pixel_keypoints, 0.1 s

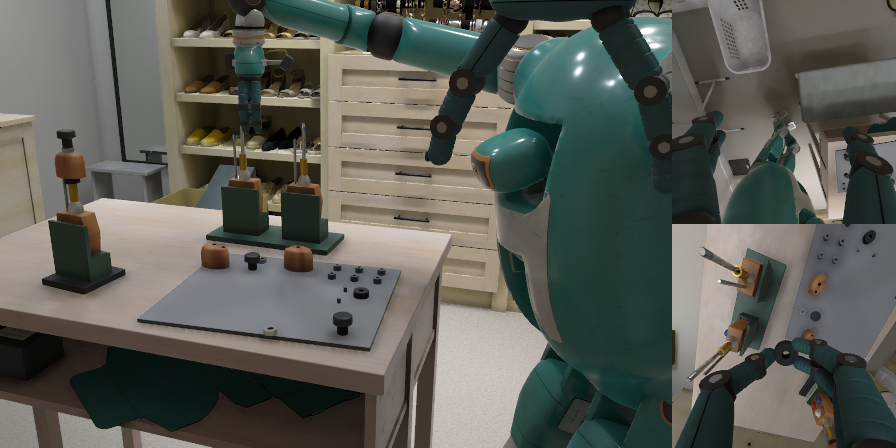R -164 -196 1228, 0 95 30, 6 30 -95, 17, tips 0 -17 145, 12 16 147, -12 18 146. L 141 -47 423, 0 95 30, -87 -15 47, 126, tips 0 75 145, 12 -74 147, -12 -74 147. Base. Camera 466, 0 -95 -31

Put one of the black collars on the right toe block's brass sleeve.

R405243530409333524407335536t500512496i500490497m500491497 L726124500 B500500500
